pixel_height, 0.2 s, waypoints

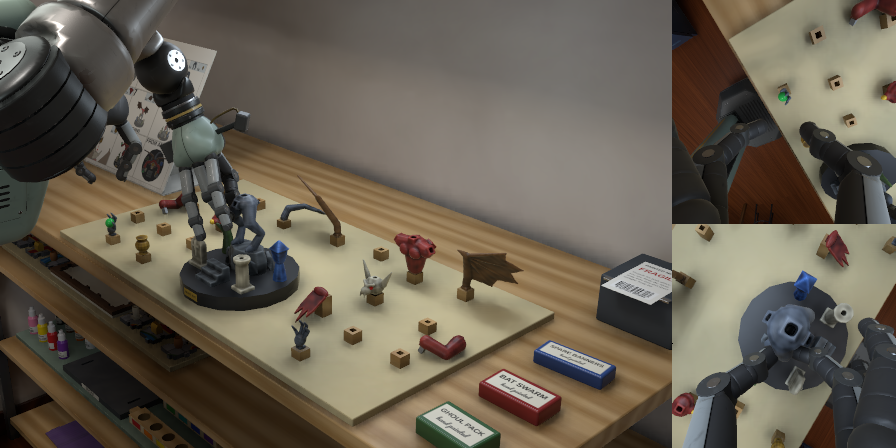R -160 512 1279, 41 90 -14, -24 -5 -97, 9, tips 0 -14 143, 23 78 145, 0 13 146, -23 78 145. L -378 498 1407, 0 100 0, 98 0 20, 31, tips 0 25 145, 23 -103 129, 0 -24 147, -23 -103 129. Base. Camera 638, 0 39 92, 100 0 0

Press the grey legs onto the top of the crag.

R230206129500500500491t500515493i500501500m500476487r500500500 L105171141500500500499t500500500i500499500m500500500 B500499500
